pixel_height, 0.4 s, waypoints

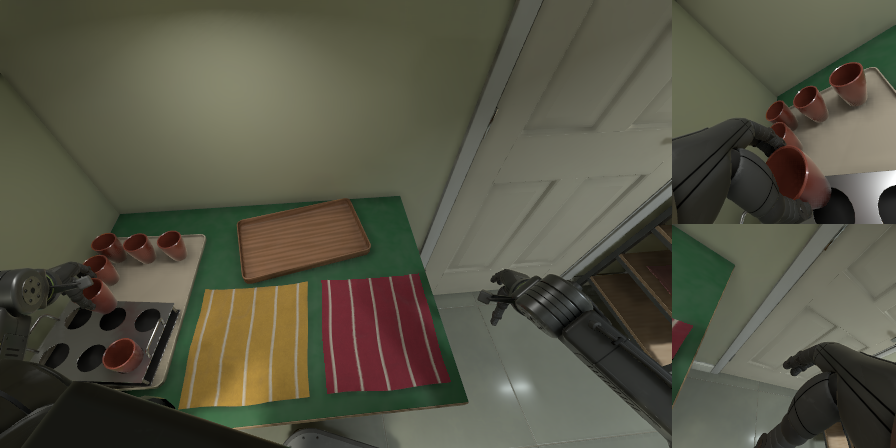R 338 576 278, 0 100 0, 38 0 92, 81, tips 13 -11 103, 20 89 104, 5 90 105, -9 33 56, -18 33 50. L -508 556 283, 0 100 1, 49 1 -87, 48, tips 13 -8 105, 20 -69 106, 5 -69 105, -8 -33 49, -18 -33 44. Base. Head 14 50. Camera 684, 0 76 65, 100 0 0

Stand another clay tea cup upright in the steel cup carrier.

R495298107500500500500t500500500i500500500m500500500r500500500l500500500 L064339126500511500485t501487499i499507499m500506499r500499499l500499499 B500500500
